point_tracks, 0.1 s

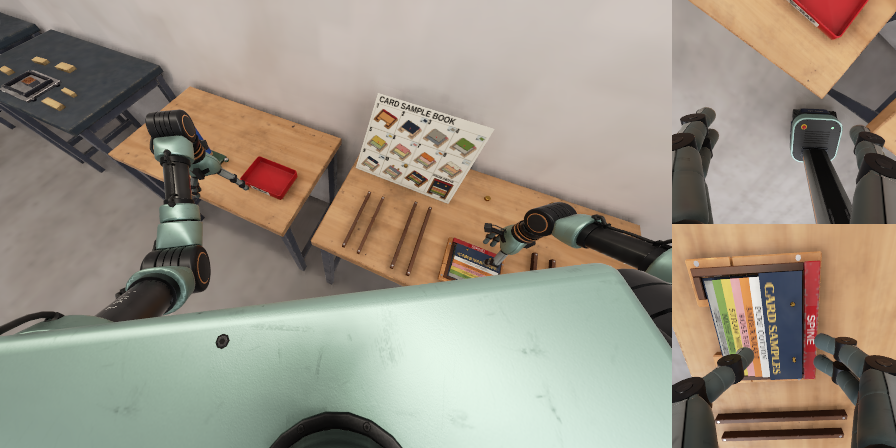R 502 92 737, 0 44 90, 43 -81 40, 59, tips 0 -39 145, 12 37 147, -12 37 146. L -364 -111 709, 0 44 90, 99 -11 5, 126, tips 0 75 145, 12 -74 147, -12 -74 147. Base. Camera 1660, 0 -44 -90
0: (513.7, 237.0, 0.629)
1: (485.7, 261.6, 0.721)
2: (489.5, 240.9, 0.752)
3: (0.000, -0.039, 0.145)
4: (0.012, 0.037, 0.147)
5: (-0.012, 0.037, 0.146)
10: (199.3, 162.0, 0.601)
11: (243.3, 185.7, 0.713)
12: (196.3, 190.3, 0.705)
13: (0.000, 0.075, 0.145)
14: (0.012, -0.074, 0.147)
15: (-0.012, -0.074, 0.147)
base: (0.000, 0.000, 0.000)

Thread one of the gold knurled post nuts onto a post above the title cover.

0: (514.5, 235.9, 0.623)
1: (486.1, 260.8, 0.715)
2: (490.0, 240.0, 0.747)
4: (0.012, 0.038, 0.147)
5: (-0.012, 0.038, 0.146)
10: (199.3, 161.9, 0.602)
11: (243.3, 185.6, 0.713)
12: (196.3, 190.2, 0.706)
